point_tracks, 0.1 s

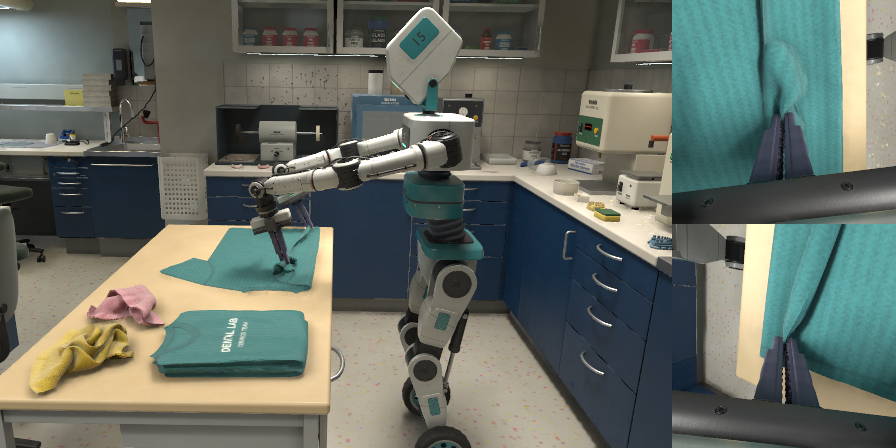R -112 7 2307, 45 87 22, -89 43 12, 4. L -170 123 1844, 28 92 25, 96 -27 -8, 4. Base. Camera 1442, 2 -96 -26
0: (294.8, 199.4, 2.281)
1: (310.8, 223.3, 2.306)
2: (305.6, 225.8, 2.309)
10: (272.8, 226.6, 1.814)
11: (287.4, 258.9, 1.843)
12: (280.6, 260.8, 1.845)
base: (0.000, 0.000, 0.000)

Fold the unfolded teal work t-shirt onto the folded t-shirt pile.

0: (295.0, 199.9, 2.281)
1: (311.3, 223.7, 2.306)
2: (305.7, 226.4, 2.309)
10: (273.4, 228.2, 1.815)
11: (288.0, 260.4, 1.845)
12: (282.3, 262.1, 1.846)
